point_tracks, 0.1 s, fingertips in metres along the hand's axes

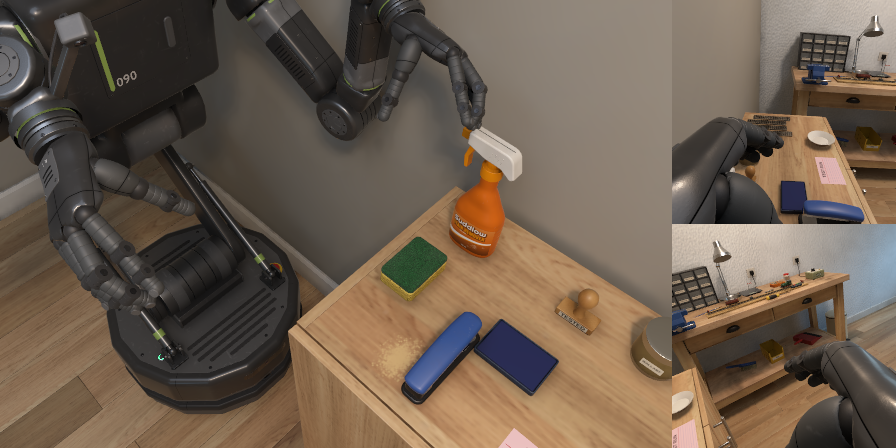R -162 20 541, 77 53 37, -7 64 -77, 96, tips 15 -12 123, 21 106 124, 4 106 125, -13 107 122, -28 104 102. L 116 -142 734, -14 99 6, -86 -15 49, 96, tips 15 12 123, 21 -106 124, 4 -106 125, -13 -107 122, -28 -104 102. Camera 755, 0 -64 -77
0: (47.2, 173.7, 0.497)
1: (183.2, 206.3, 0.585)
2: (146.8, 287.3, 0.496)
3 thumb: (0.015, -0.012, 0.123)
4 index: (0.021, 0.106, 0.124)
5 middle: (0.004, 0.106, 0.125)
6 ring: (-0.013, 0.107, 0.122)
7 little: (-0.028, 0.104, 0.102)
10: (438.0, 21.1, 0.726)
11: (384.1, 111.7, 0.762)
12: (467.7, 116.7, 0.706)
13 thumb: (0.015, 0.012, 0.123)
14 index: (0.021, -0.106, 0.124)
15 middle: (0.004, -0.106, 0.125)
16 ring: (-0.013, -0.107, 0.122)
17 little: (-0.028, -0.104, 0.102)

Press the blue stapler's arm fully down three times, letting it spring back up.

0: (47.6, 173.9, 0.497)
1: (183.4, 206.5, 0.586)
2: (147.0, 287.4, 0.497)
10: (438.1, 21.1, 0.726)
11: (388.1, 112.0, 0.759)
12: (463.4, 116.4, 0.708)
13 thumb: (0.063, -0.030, 0.117)
14 index: (0.023, -0.123, 0.115)
15 middle: (0.004, -0.122, 0.122)
16 ring: (-0.013, -0.115, 0.119)
17 little: (-0.030, -0.106, 0.101)
